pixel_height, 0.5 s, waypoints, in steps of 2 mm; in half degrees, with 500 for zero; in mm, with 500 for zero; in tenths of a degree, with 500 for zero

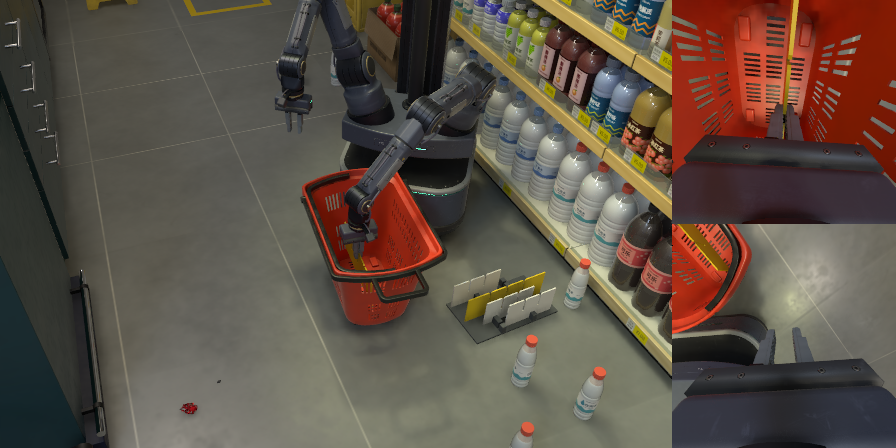R -132 1180 1821, 0 100 0, -97 0 25, 24. L 72 1462 1527, 0 100 0, -96 1 -27, 3. Base. Camera 1664, 0 66 75, 100 0 0

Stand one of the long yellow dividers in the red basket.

R294127242500500500500 L356270062499500500497 B500500500
